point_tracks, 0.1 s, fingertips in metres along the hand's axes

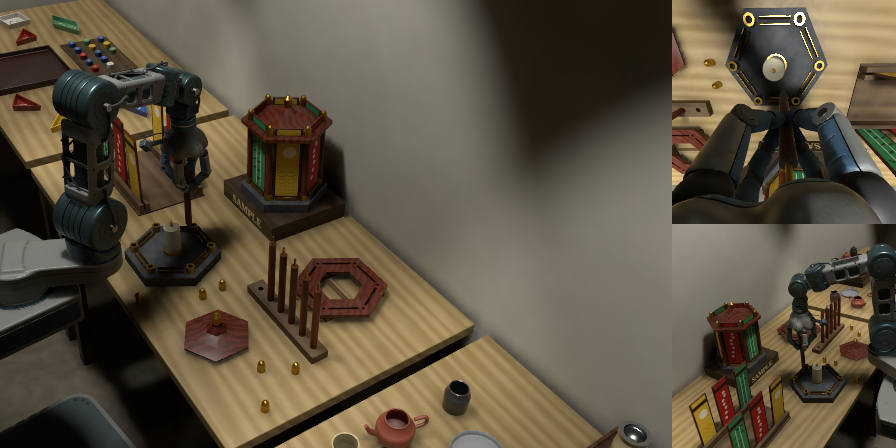R -364 -99 1854, -7 80 60, 16 -58 80, 10, tips 0 -13 157, 15 0 157, 0 17 157, -14 0 156. Base. Camera 1269, 8 -80 -60
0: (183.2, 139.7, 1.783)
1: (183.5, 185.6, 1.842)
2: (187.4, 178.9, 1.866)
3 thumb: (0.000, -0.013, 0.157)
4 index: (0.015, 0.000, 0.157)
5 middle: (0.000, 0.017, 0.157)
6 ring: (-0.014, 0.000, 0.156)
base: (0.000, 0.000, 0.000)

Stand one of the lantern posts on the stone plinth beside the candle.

0: (162.8, 135.1, 1.795)
1: (164.2, 179.7, 1.859)
2: (167.0, 175.4, 1.875)
3 thumb: (0.000, 0.007, 0.145)
4 index: (-0.016, 0.000, 0.137)
5 middle: (0.001, -0.016, 0.136)
6 ring: (0.015, 0.000, 0.137)
